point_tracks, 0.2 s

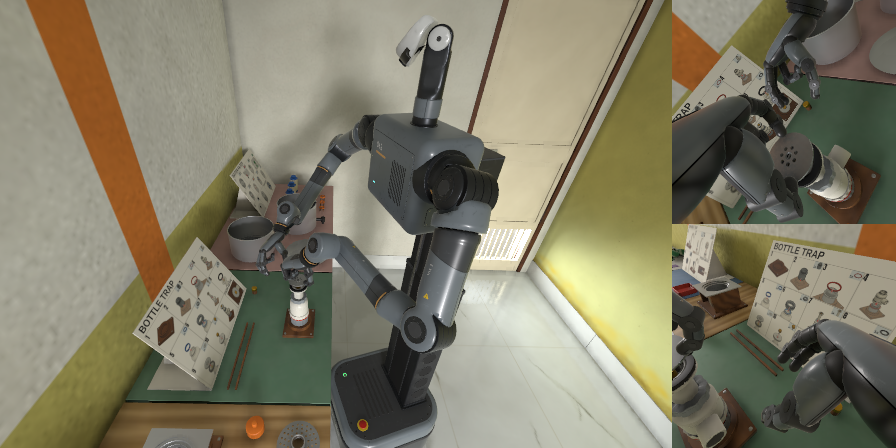R -220 165 1109, 25 97 3, -88 24 -41, 56, tips 17 10 123, 27 83 124, 6 83 125, -13 40 67. L -128 187 1001, -3 84 54, 89 27 -37, 33, tips 15 -14 111, 27 -81 114, 6 -45 64, -13 -42 57. Base. Camera 930, 4 -84 -54
0: (266.7, 236.3, 1.105)
1: (284.8, 264.8, 1.125)
2: (264.9, 271.0, 1.094)
3: (0.017, 0.010, 0.123)
4: (0.027, 0.083, 0.124)
5: (0.006, 0.083, 0.125)
6: (-0.013, 0.040, 0.067)
10: (295.0, 250.8, 0.936)
11: (303.2, 282.1, 0.992)
12: (289.8, 276.6, 1.011)
13: (0.015, -0.014, 0.111)
14: (0.027, -0.081, 0.114)
15: (0.006, -0.045, 0.064)
16: (-0.013, -0.042, 0.057)
base: (0.000, 0.000, 0.000)

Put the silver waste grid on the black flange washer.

0: (266.8, 236.3, 1.105)
1: (284.9, 264.9, 1.125)
2: (265.0, 271.0, 1.094)
4: (0.027, 0.082, 0.124)
10: (295.2, 252.7, 0.940)
11: (301.2, 282.8, 0.999)
12: (291.8, 278.9, 1.012)
13: (0.019, -0.035, 0.106)
14: (0.025, -0.059, 0.107)
16: (-0.013, -0.043, 0.058)
